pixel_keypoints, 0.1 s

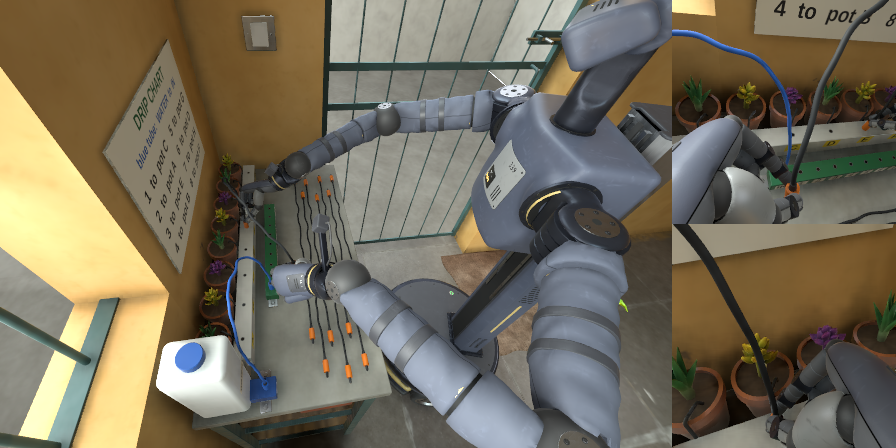R -266 -19 880, -32 93 19, -90 -36 25, 0, tips 16 37 124, 16 53 126, 7 45 63, -10 42 56, -22 42 51. L -93 91 667, -4 -7 100, 97 -26 2, 1, tips 15 -35 124, 16 -58 126, 7 -45 62, -10 -43 56, -22 -42 51. Base. Camera 751, 6 -66 -75

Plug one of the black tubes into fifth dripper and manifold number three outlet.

R420430497412490497406486497t504529486i507470484m500500500r499501499l500501499 L451580499461557499455560499t501486495i502515495m500500501r500500500l500500500
